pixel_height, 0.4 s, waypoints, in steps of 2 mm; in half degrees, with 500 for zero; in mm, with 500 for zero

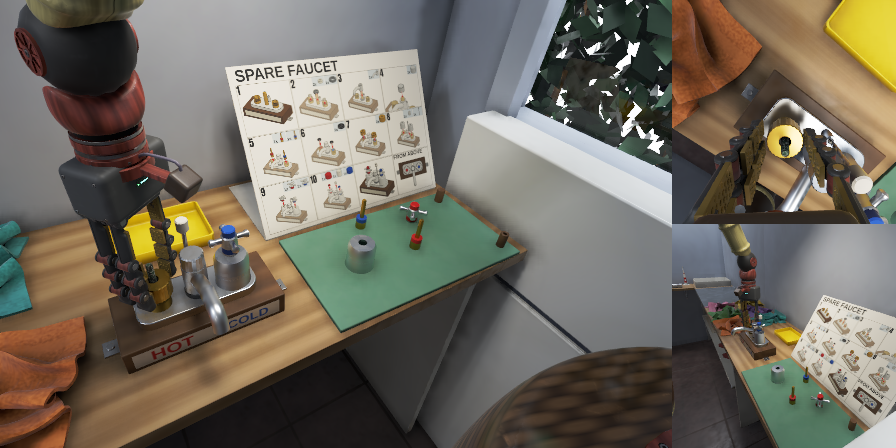R -200 384 351, 0 100 1, 32 -1 95, 46. Camera 1350, 5 62 78, 100 -9 0

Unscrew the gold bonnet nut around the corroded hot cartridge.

R151276483500468500487
